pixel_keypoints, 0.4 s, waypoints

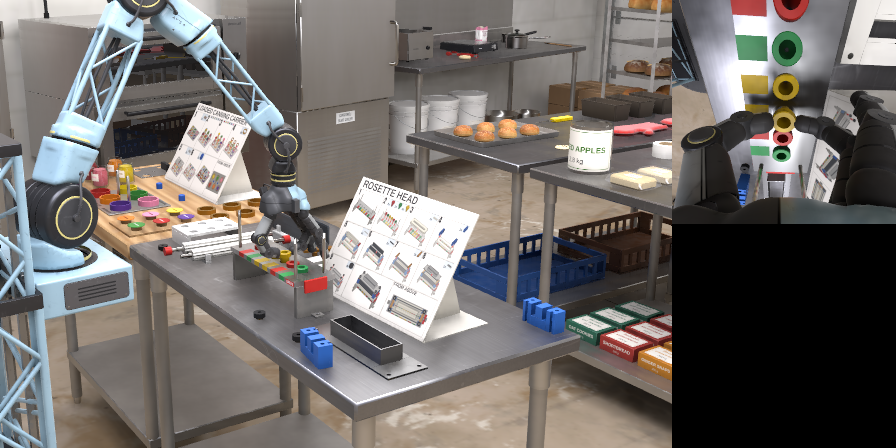R -124 74 2302, 0 96 28, 84 -15 52, 24, tips 0 -25 157, 30 95 176, 0 23 159, -30 95 176. Base. Camera 841, 0 -96 -29

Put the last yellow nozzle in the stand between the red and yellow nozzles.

R447481502442554504454551501t500499500i500500499m500500501r500500500 B500500500
